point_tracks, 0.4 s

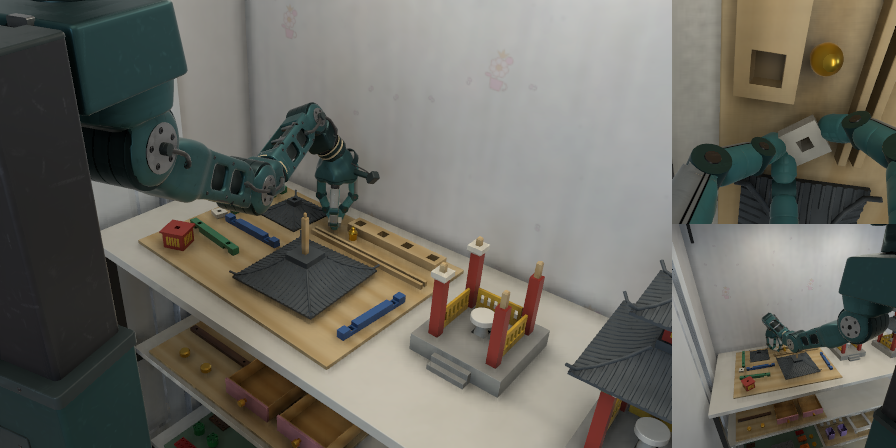R 0 -19 1440, -2 87 50, -90 20 -38, 17, tips 0 -7 152, 32 18 152, -6 3 153. Base. Camera 732, 2 -87 -50
0: (335.9, 165.3, 1.380)
1: (342.2, 212.8, 1.447)
2: (327.4, 216.0, 1.433)
3: (0.000, -0.007, 0.152)
4: (0.032, 0.018, 0.152)
5: (-0.006, 0.003, 0.153)
base: (0.000, 0.000, 0.000)

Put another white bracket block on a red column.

0: (356.2, 146.8, 1.310)
1: (359.0, 198.4, 1.374)
2: (349.4, 200.0, 1.367)
3: (0.000, 0.005, 0.146)
4: (0.019, 0.011, 0.148)
5: (0.009, -0.005, 0.143)
